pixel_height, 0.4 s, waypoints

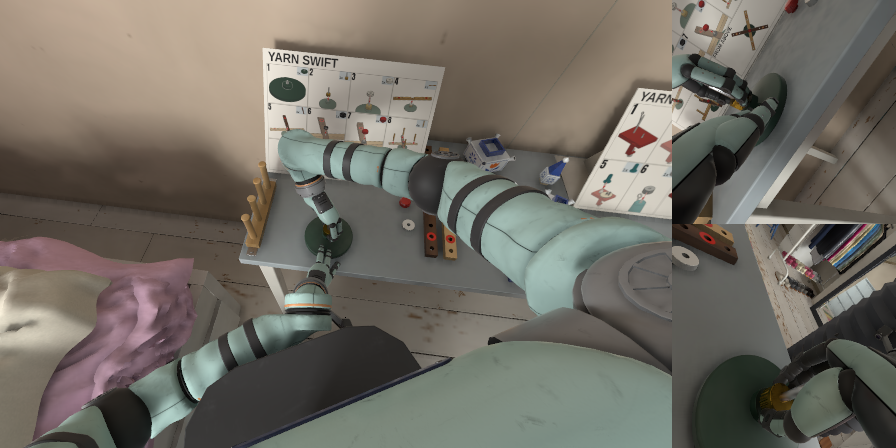R 6 628 345, 1 100 0, 54 0 -84, 21, tips 13 24 104, 18 59 105, 3 58 105. L -20 670 218, -13 99 5, -19 3 -98, 25, tips 46 -87 63, 22 -121 81, 4 -129 85. Base. Camera 671, 3 87 49, 100 -4 0

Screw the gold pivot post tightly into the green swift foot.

R328227042500547500485t501511497i500494499m500494498 L315285000497500501497i500501500m502507507 B500500500
